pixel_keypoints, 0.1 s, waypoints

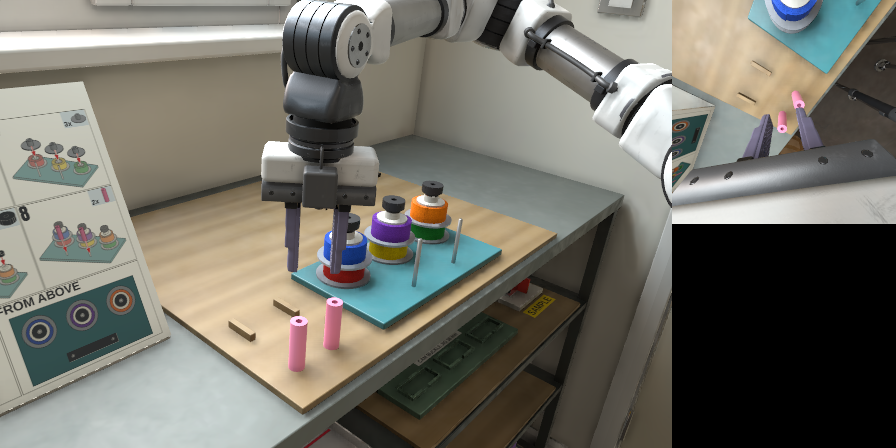R -23 37 608, -7 91 42, 100 5 6, 34. Base. Camera 404, 7 -91 -41

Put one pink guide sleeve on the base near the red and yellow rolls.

R469450449436613451490615452 B500500500
